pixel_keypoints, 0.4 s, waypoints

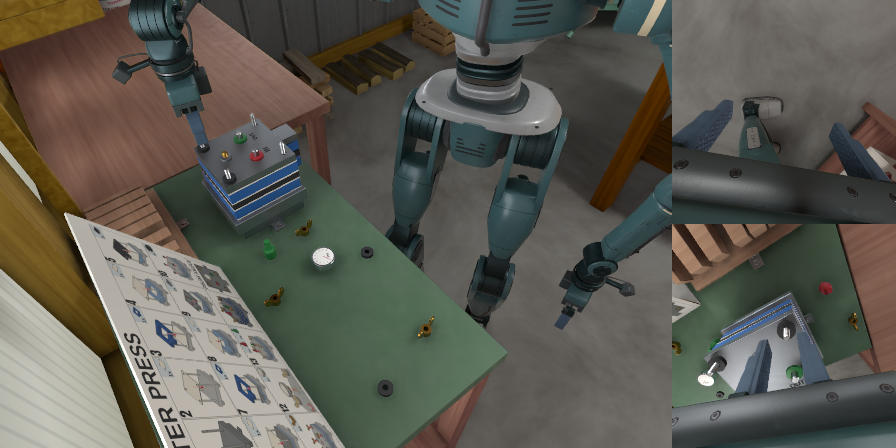R -252 -170 818, 7 65 75, -35 -69 63, 31. L 594 211 1135, 7 65 76, -60 63 -48, 110. Camera 1533, -7 -65 -75

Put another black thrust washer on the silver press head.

R412291413434398421421371427 L747583500
